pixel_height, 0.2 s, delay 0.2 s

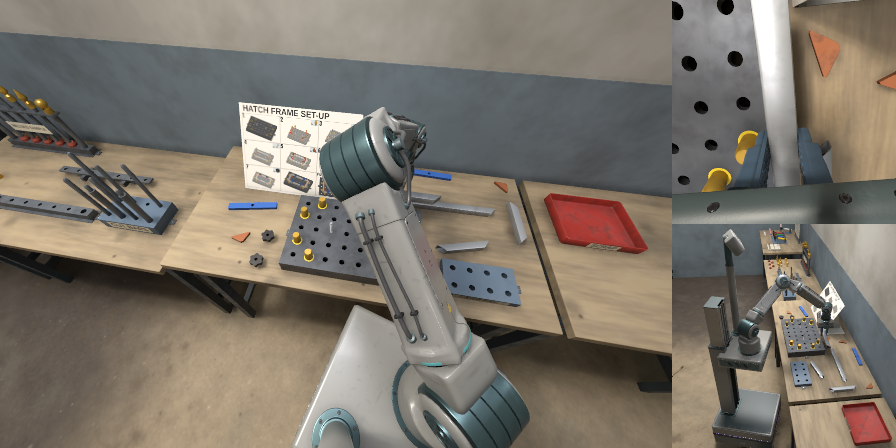R 183 615 539, 0 100 1, 18 -1 98, 25. Base. Head 26 56. Camera 724, 0 83 56, 100 0 0

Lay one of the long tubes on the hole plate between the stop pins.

R363201119499499500476
